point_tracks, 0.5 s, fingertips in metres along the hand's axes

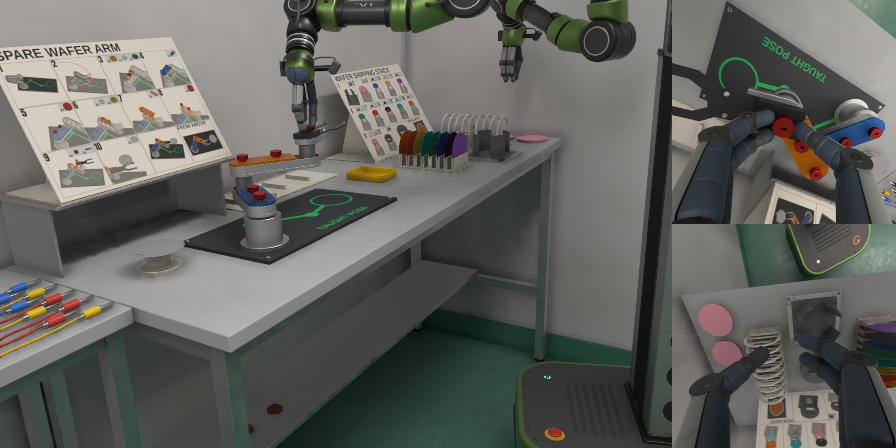R 532 -447 1892, 6 95 30, -58 28 -77, 31, tips 0 -25 145, 12 24 146, -12 24 147. L -67 -215 1346, 6 95 31, -18 32 -93, 21, tips 0 20 145, 12 -19 147, -12 -18 146. Base. Camera 403, -6 -95 -30
0: (512.7, 33.0, 1.856)
1: (514.7, 73.8, 1.912)
2: (508.5, 75.4, 1.873)
3 thumb: (0.000, -0.025, 0.145)
4 index: (0.012, 0.024, 0.146)
5 middle: (-0.012, 0.024, 0.147)
10: (299.0, 65.2, 1.309)
11: (301.3, 124.3, 1.327)
12: (305.7, 121.1, 1.365)
13 thumb: (0.000, 0.020, 0.145)
14 index: (0.012, -0.019, 0.147)
15 middle: (-0.012, -0.018, 0.146)
base: (0.000, 0.000, 0.000)

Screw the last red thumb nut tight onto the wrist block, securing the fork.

0: (512.9, 33.0, 1.856)
1: (514.8, 73.8, 1.912)
2: (508.5, 75.4, 1.873)
4 index: (0.012, 0.024, 0.147)
10: (299.3, 64.9, 1.309)
11: (303.8, 123.9, 1.326)
12: (303.4, 121.3, 1.364)
13 thumb: (0.000, 0.018, 0.144)
